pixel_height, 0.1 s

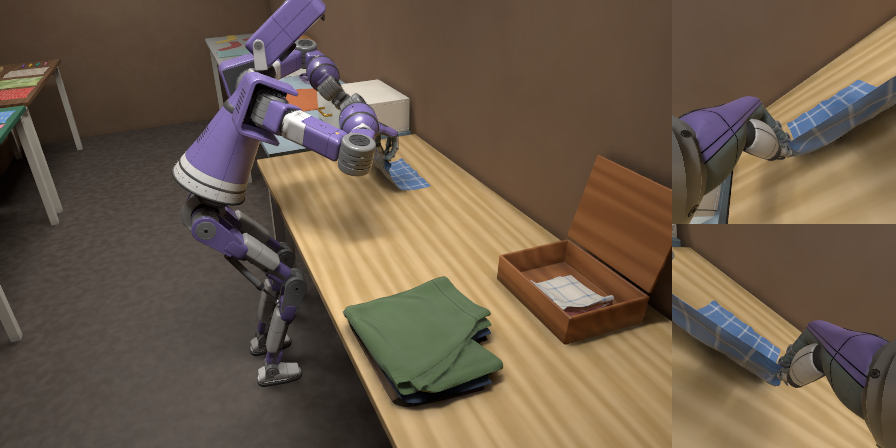R 133 680 1676, 5 100 2, 94 -5 34, 0, tips 14 43 123, 21 50 125, 5 48 126, -12 47 122. L 67 681 1888, 6 100 1, -95 6 -30, 0, tips 15 -42 125, 22 -51 126, 8 -49 126, -13 -47 122. Base. Camera 820, -3 49 87, 100 5 0

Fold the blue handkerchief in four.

R386154141499500501500t505529485i498480490m500489493r500500500 L364134139500500502500t504465482i497521490m497510495r500499500 B500500500
